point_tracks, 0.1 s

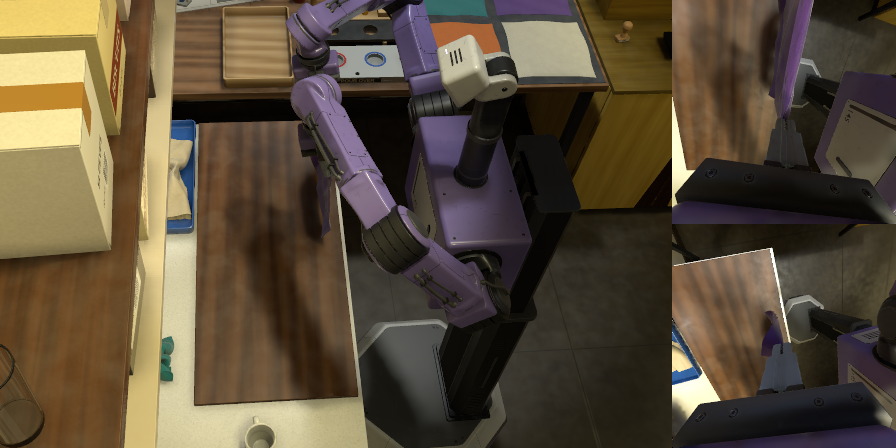R -31 -271 1767, 11 57 81, 99 -13 -5, 2. L -13 -115 1655, 11 57 81, 99 -14 -4, 2. Base. Camera 1540, 6 -59 -81
0: (313.7, 59.2, 1.669)
1: (316.1, 100.2, 1.767)
2: (325.9, 98.8, 1.766)
10: (321.2, 128.4, 1.558)
11: (333.9, 166.5, 1.655)
12: (323.4, 168.0, 1.656)
base: (0.000, 0.000, 0.000)

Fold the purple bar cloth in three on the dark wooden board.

0: (313.7, 59.2, 1.669)
1: (315.8, 100.2, 1.767)
2: (326.2, 98.8, 1.766)
10: (321.2, 128.6, 1.558)
11: (334.1, 166.7, 1.655)
12: (323.2, 168.2, 1.656)
